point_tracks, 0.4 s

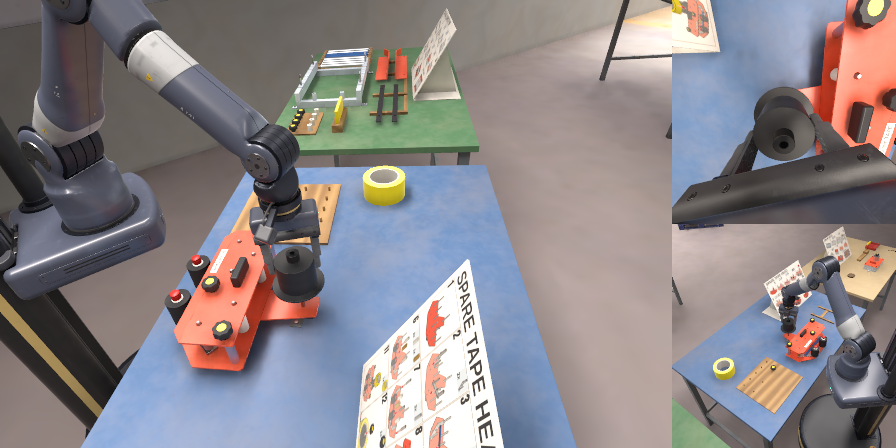R -76 71 727, 9 79 61, -99 16 -5, 72. Base. Camera 625, -9 -79 -61
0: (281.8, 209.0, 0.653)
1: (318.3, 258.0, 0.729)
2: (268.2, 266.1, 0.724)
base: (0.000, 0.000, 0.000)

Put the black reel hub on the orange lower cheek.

0: (286.8, 231.9, 0.682)
1: (319.1, 277.0, 0.758)
2: (276.0, 284.1, 0.754)
